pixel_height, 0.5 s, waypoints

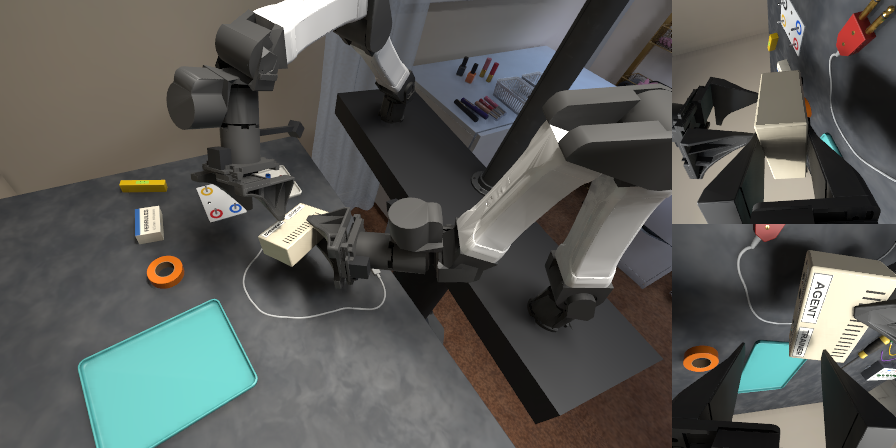R -64 459 405, 7 88 -47, 77 -35 -54, 75. L 25 482 391, -92 30 24, 26 94 -21, 40. Camera 601, 10 76 64, 99 -13 0

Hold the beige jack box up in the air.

R279188140534544489476 L341229154496512509495
